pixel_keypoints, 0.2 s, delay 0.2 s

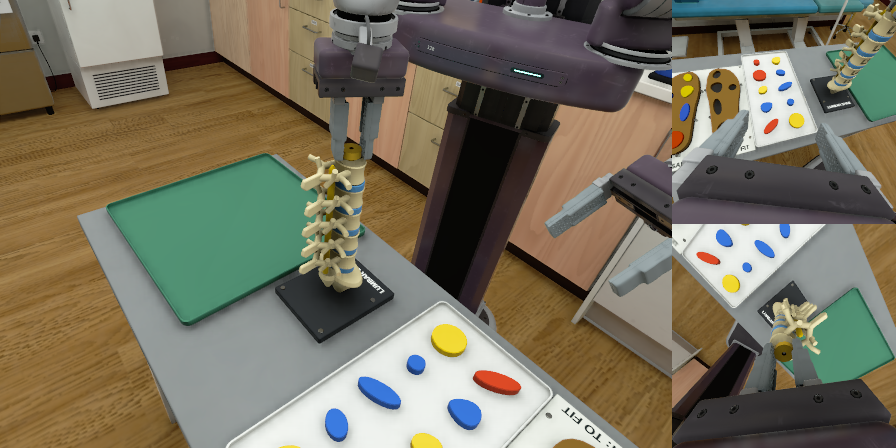R 20 -96 525, -6 77 63, -98 7 -18, 25. L 293 32 491, -76 62 20, -28 -58 76, 94. Base. Camera 532, 6 -77 -63

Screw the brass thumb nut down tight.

R523234501530384493498381508 L843442500716497500788591500 B500500500
